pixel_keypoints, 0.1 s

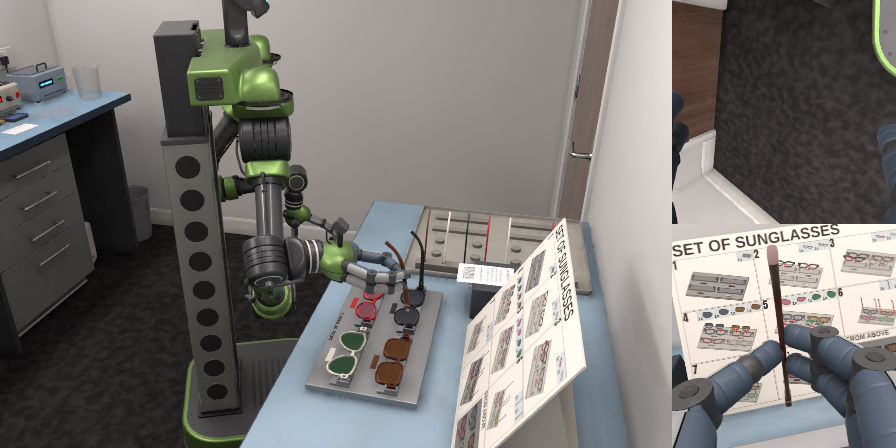R 109 91 1068, 92 25 -31, -40 43 -81, 0, tips 0 -9 145, 12 7 146, -12 7 147. L -66 61 2092, 54 79 29, -83 46 31, 126, tips 0 75 145, 12 -74 147, -12 -74 147. Base. Camera 1652, -2 -90 -44

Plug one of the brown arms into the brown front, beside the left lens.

R495560555556587563552595563t500509496i500493497m500493497 L460483500 B500500500
